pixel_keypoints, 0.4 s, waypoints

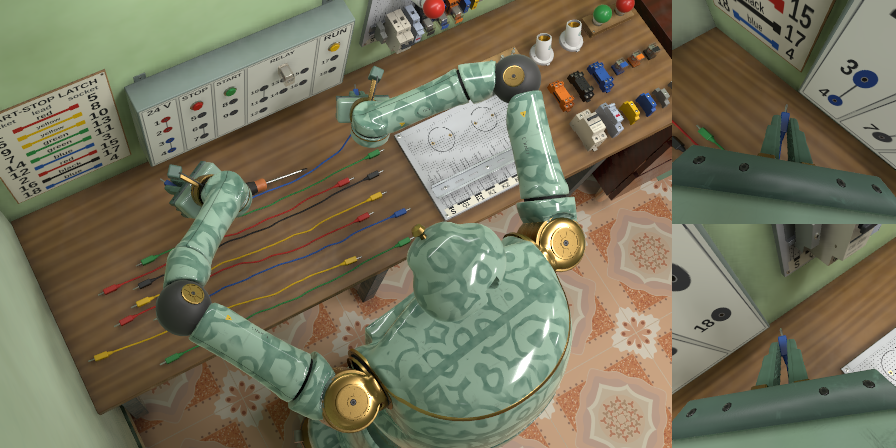R 46 -278 1882, -11 -39 91, 99 -3 11, 11. L -338 -79 1793, -64 -11 76, 53 -78 33, 11. Base. Camera 2606, 10 -33 -94

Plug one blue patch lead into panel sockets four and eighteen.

R532326482510308481519304482 L367451490349428493341436496 B500500500
